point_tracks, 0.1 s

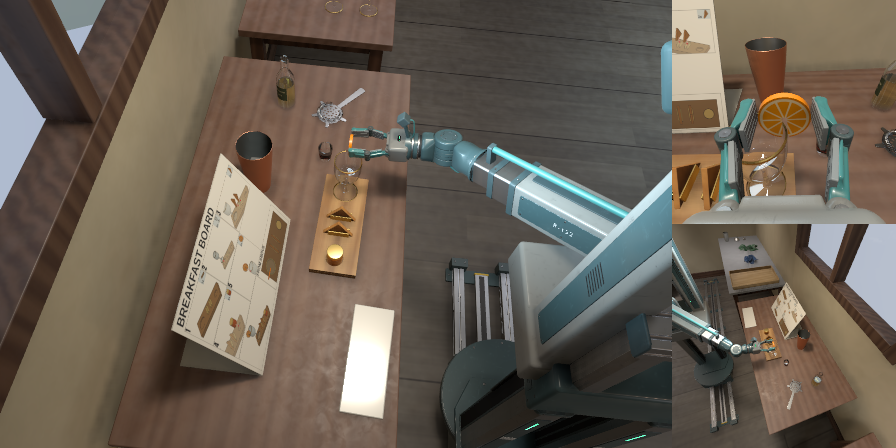R 48 -205 1325, -99 -8 14, 14 -86 49, 52. Base. Camera 2046, 4 -51 -86
0: (402.1, 144.5, 1.308)
1: (352.5, 153.0, 1.307)
2: (355.9, 130.5, 1.343)
base: (0.000, 0.000, 0.000)

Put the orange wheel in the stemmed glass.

0: (401.0, 148.9, 1.324)
1: (352.1, 157.0, 1.323)
2: (355.3, 135.6, 1.357)
